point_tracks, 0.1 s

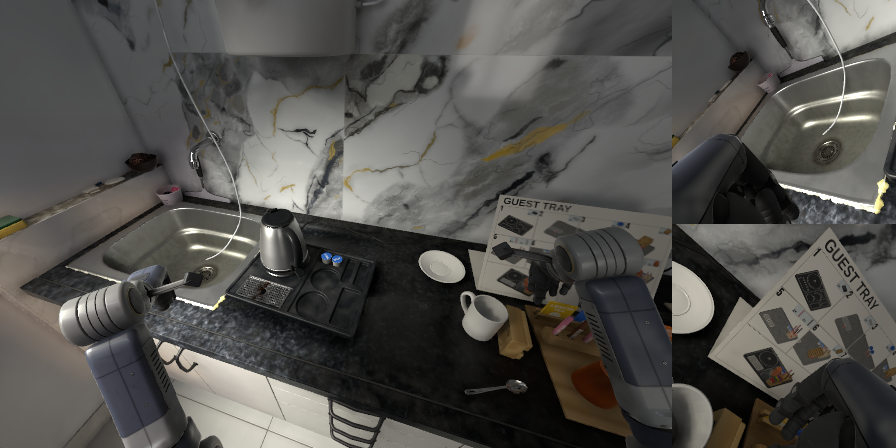R 447 152 526, 20 84 51, 48 -54 69, 15, tips 14 32 127, 22 65 128, 4 59 128, -12 52 117, -26 51 108. L -382 169 548, -12 64 76, 48 71 -52, 0, tips 21 -44 80, 17 -48 125, 6 -44 74, -10 -40 66, -22 -39 60. Base. Camera 1473, 0 -80 -61
0: (550.3, 249.3, 0.465)
1: (536.9, 297.4, 0.514)
2: (535.1, 285.7, 0.539)
3: (0.014, 0.032, 0.127)
4: (0.022, 0.065, 0.128)
5: (0.004, 0.059, 0.128)
6: (-0.012, 0.052, 0.117)
7: (-0.026, 0.051, 0.108)
10: (144.5, 270.8, 0.457)
11: (170.4, 299.8, 0.543)
12: (169.4, 292.3, 0.554)
13: (0.021, -0.044, 0.080)
14: (0.017, -0.048, 0.125)
15: (0.006, -0.044, 0.074)
16: (-0.010, -0.040, 0.066)
17: (-0.022, -0.039, 0.060)
base: (0.000, 0.000, 0.000)

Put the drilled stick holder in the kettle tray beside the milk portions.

0: (550.3, 249.3, 0.465)
1: (538.8, 310.2, 0.490)
2: (533.5, 275.0, 0.563)
3: (0.016, -0.005, 0.126)
4: (0.023, 0.100, 0.126)
5: (0.006, 0.104, 0.127)
6: (-0.010, 0.037, 0.074)
7: (-0.018, 0.035, 0.069)
10: (144.4, 270.8, 0.458)
11: (170.4, 299.8, 0.543)
12: (169.4, 292.3, 0.554)
16: (-0.010, -0.040, 0.067)
